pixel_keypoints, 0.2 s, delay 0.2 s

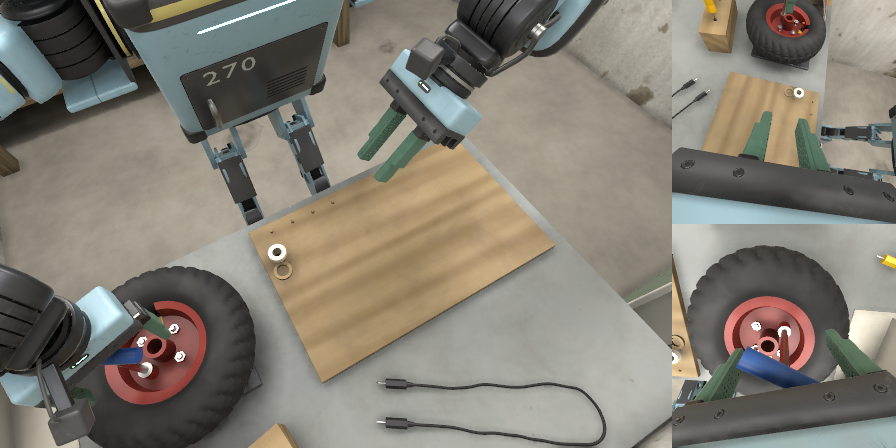R -259 170 468, 4 49 87, -69 64 -33, 97. L 52 -79 485, -56 66 50, -49 -75 44, 30. Base. Camera 620, -3 -49 -87

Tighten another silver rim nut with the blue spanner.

R224672501301635519275784480 B500500500
